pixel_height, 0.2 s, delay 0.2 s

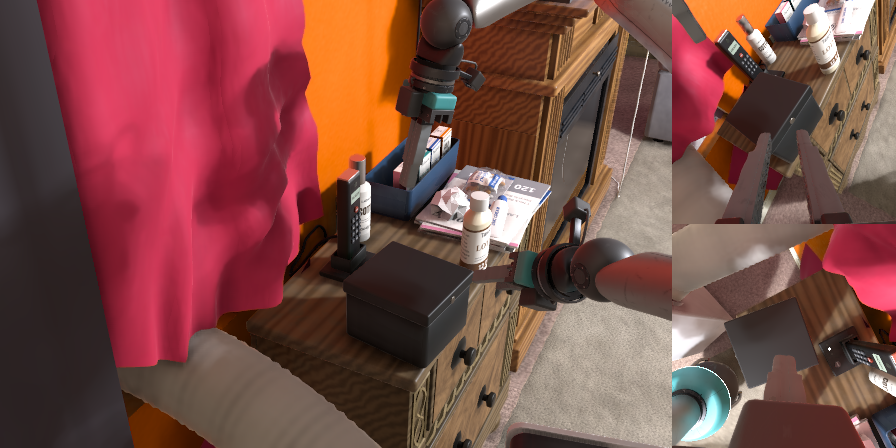R 100 531 988, -20 97 -13, -47 2 88, 0. L 205 608 836, -34 59 73, 91 40 10, 26. Camera 798, -1 53 85, 100 1 0

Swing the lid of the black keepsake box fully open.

R392186253498497504500 L492283171516484496500
